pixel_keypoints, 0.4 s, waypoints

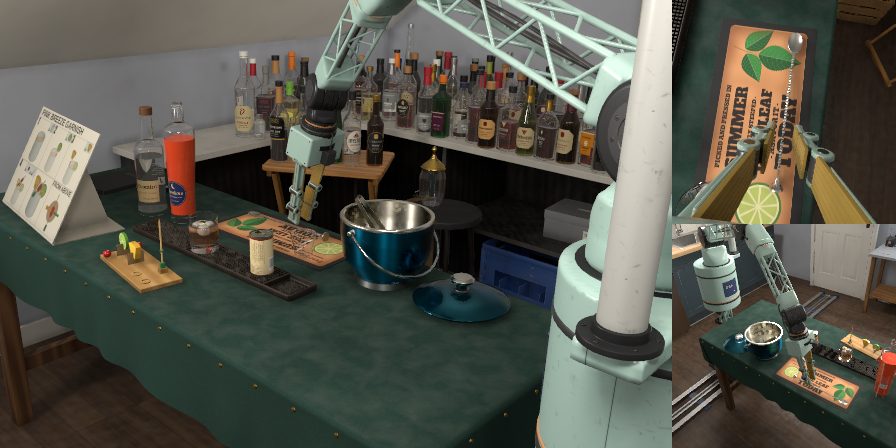R -92 -31 1953, -20 84 50, 68 -25 69, 30. Base. Camera 1470, 1 -94 -35

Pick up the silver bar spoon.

R472437505 B500500500
